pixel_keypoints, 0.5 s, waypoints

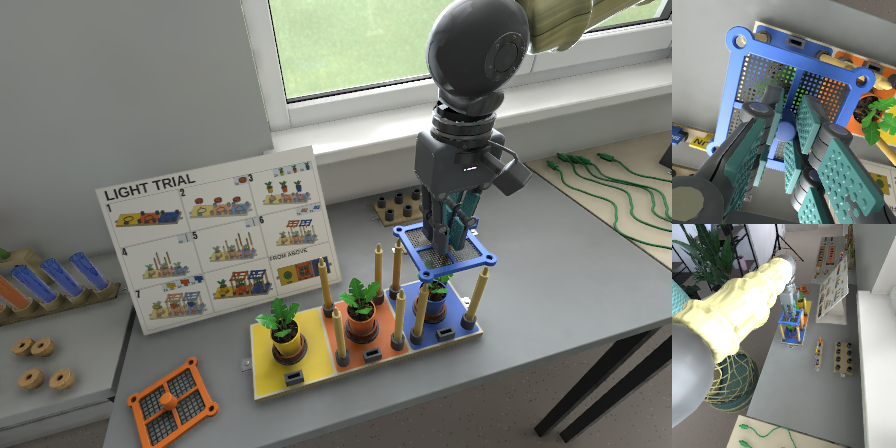R 149 11 450, 9 75 65, -96 23 -13, 13. Base. Camera 517, -8 -75 -66

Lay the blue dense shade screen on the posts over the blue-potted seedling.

R618409523615516518596523520 B500500500
